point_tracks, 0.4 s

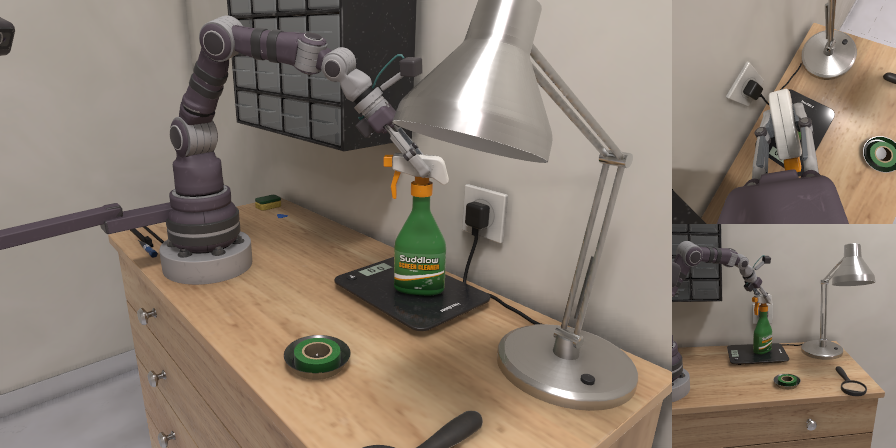R 128 -91 792, 65 74 13, -21 35 -92, 24. Camera 1142, -2 -94 -34
0: (368.3, 100.4, 0.776)
1: (420.7, 158.8, 0.812)
2: (418.9, 165.8, 0.772)

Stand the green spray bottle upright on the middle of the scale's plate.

0: (367.9, 103.5, 0.778)
1: (420.0, 162.3, 0.810)
2: (418.6, 167.9, 0.778)
